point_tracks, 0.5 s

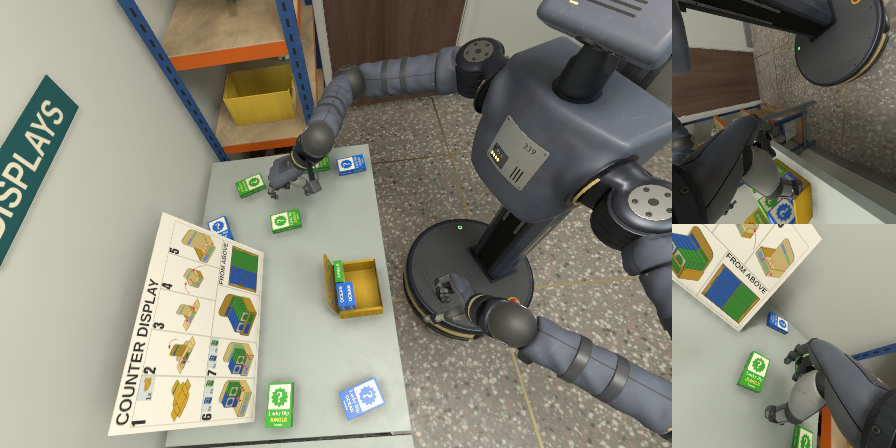R -121 -80 860, 10 39 92, -99 11 6, 48, tips 15 4 124, 15 90 125, 6 44 74, -10 40 66, -22 39 59. L 227 188 743, -62 36 69, -43 58 -69, 43, tips 15 -7 124, 15 -86 126, 6 -43 74, -10 -40 66, -22 -39 59. Base. Camera 829, -11 -49 -87
0: (278.4, 168.9, 0.750)
1: (302.5, 191.7, 0.858)
2: (277.7, 194.6, 0.862)
3: (0.015, 0.004, 0.124)
4: (0.015, 0.090, 0.125)
5: (0.006, 0.044, 0.074)
6: (-0.010, 0.040, 0.066)
7: (-0.022, 0.039, 0.059)
10: (480.9, 293.0, 0.659)
11: (429.3, 314.2, 0.721)
12: (435.3, 293.8, 0.764)
13: (0.015, -0.007, 0.124)
14: (0.015, -0.086, 0.126)
15: (0.006, -0.043, 0.074)
16: (-0.010, -0.040, 0.066)
17: (-0.022, -0.039, 0.059)
base: (0.000, 0.000, 0.000)

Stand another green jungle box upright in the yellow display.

0: (269.2, 152.8, 0.801)
1: (291.1, 186.8, 0.891)
2: (268.5, 183.7, 0.905)
7: (-0.021, 0.039, 0.059)
10: (480.9, 293.0, 0.659)
11: (429.3, 314.2, 0.721)
12: (435.3, 293.9, 0.764)
14: (0.015, -0.087, 0.126)
17: (-0.021, -0.039, 0.059)
